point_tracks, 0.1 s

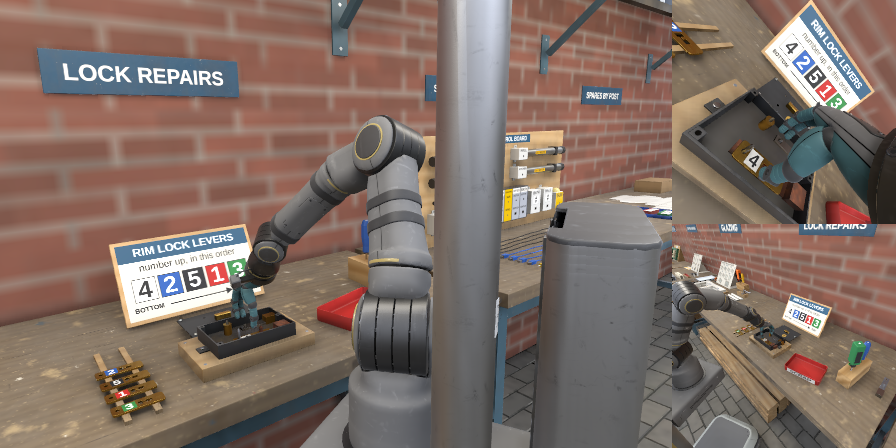R -193 203 990, 2 98 21, -60 -16 78, 54, tips 13 6 105, 20 72 105, 6 72 105. Base. Camera 1352, -3 -98 -20
0: (242.4, 263.7, 0.965)
1: (253.5, 322.5, 0.961)
2: (238.3, 311.5, 1.019)
3: (0.013, 0.006, 0.105)
4: (0.020, 0.072, 0.105)
5: (0.006, 0.072, 0.105)
base: (0.000, 0.000, 0.000)

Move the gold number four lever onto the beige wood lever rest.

0: (245.3, 275.6, 0.972)
1: (256.5, 333.9, 0.968)
2: (241.3, 322.5, 1.026)
4: (0.020, 0.072, 0.106)
